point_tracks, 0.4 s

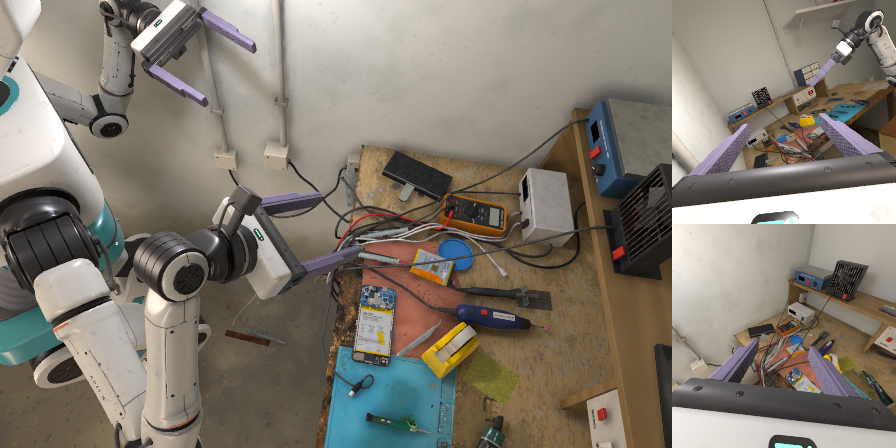R -7 3 692, 65 -16 74, 56 77 -32, 92. L -200 -276 845, 82 54 -19, -58 78 -25, 128. Camera 1677, 6 -52 -85
0: (268.7, 240.7, 0.603)
1: (309.7, 196.8, 0.710)
2: (351.6, 255.2, 0.674)
10: (174.6, 39.5, 0.868)
11: (197.8, 99.7, 0.827)
12: (249.9, 42.6, 0.863)

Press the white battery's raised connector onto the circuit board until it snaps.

0: (300.3, 254.1, 0.655)
1: (343.1, 227.9, 0.756)
2: (363.0, 260.0, 0.736)
10: (174.6, 39.6, 0.868)
11: (197.8, 99.8, 0.826)
12: (249.9, 42.7, 0.863)
